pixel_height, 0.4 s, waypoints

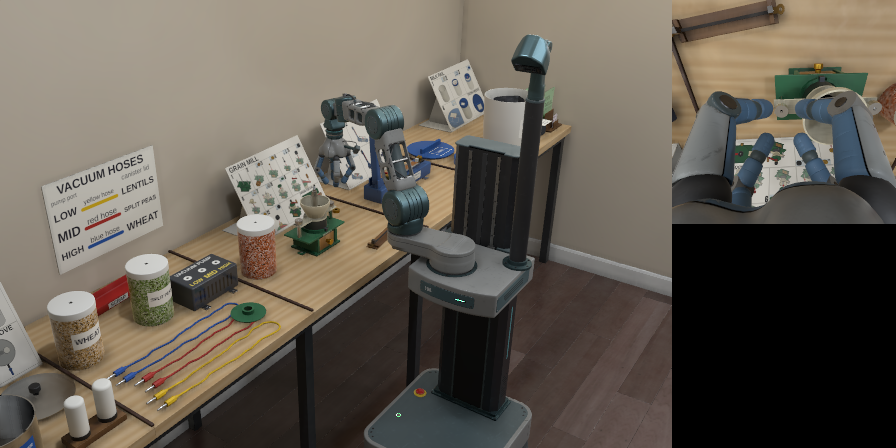R -17 1045 2437, 0 100 -1, -99 0 -12, 43, tips 0 -31 158, 31 0 157, 0 31 157, -31 0 157. Base. Camera 1280, -1 45 89, 100 1 0

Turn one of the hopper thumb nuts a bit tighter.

R332192168483501513501t500500500i501500500m500500500r501500500
